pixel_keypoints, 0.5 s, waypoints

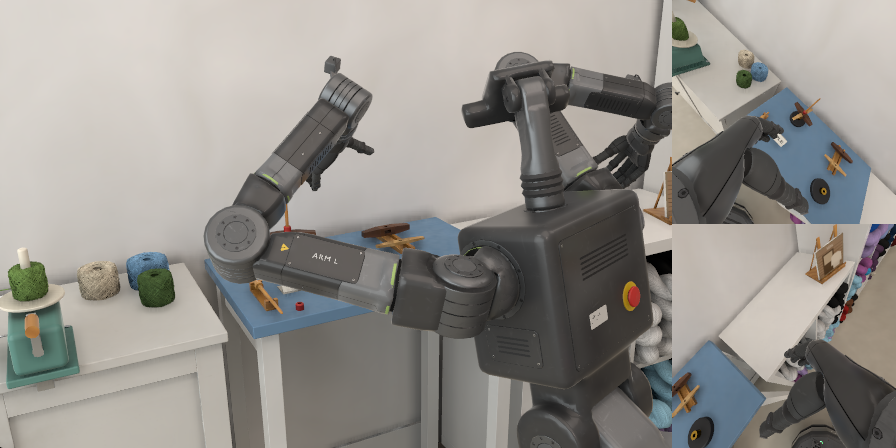R 577 -116 1533, -70 58 43, 61 15 78, 96, tips 15 -12 123, 21 106 124, 4 106 125, -13 107 122, -28 104 102. L 10 -121 1346, 46 31 83, 87 -33 -36, 96, tips 15 12 123, 21 -106 124, 4 -106 125, -13 -107 122, -28 -104 102. Base. Camera 638, -4 -95 -32

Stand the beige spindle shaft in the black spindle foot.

R805370500 L474367500525392503483418497i495500500m501561462r502566467l506555496
